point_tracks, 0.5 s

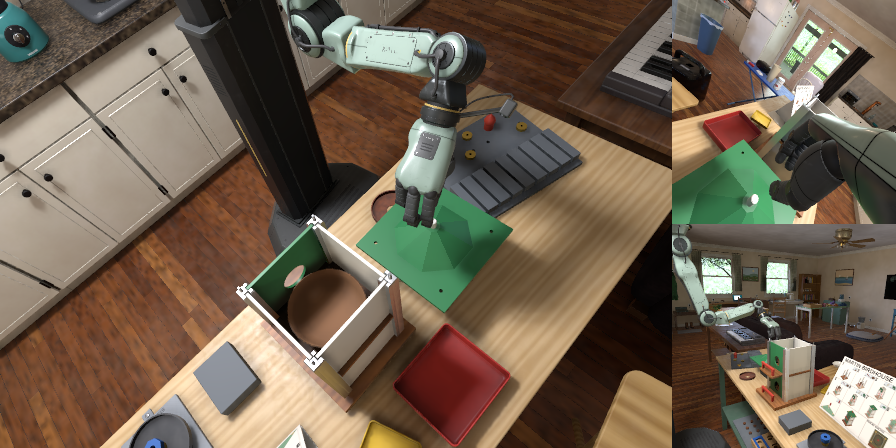R 172 -28 754, 12 59 80, -51 73 -46, 27, tips 19 33 149, 30 79 150, 8 79 150, -13 49 80. Base. Camera 915, -18 -50 -85
0: (431.6, 163.1, 0.658)
1: (431.8, 199.4, 0.765)
2: (421.7, 217.3, 0.744)
3: (0.019, 0.033, 0.149)
4: (0.030, 0.079, 0.150)
5: (0.008, 0.079, 0.150)
6: (-0.013, 0.049, 0.080)
base: (0.000, 0.000, 0.000)

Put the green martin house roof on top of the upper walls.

0: (437.7, 163.7, 0.684)
1: (437.5, 197.7, 0.792)
2: (428.1, 215.4, 0.771)
6: (-0.014, 0.049, 0.080)
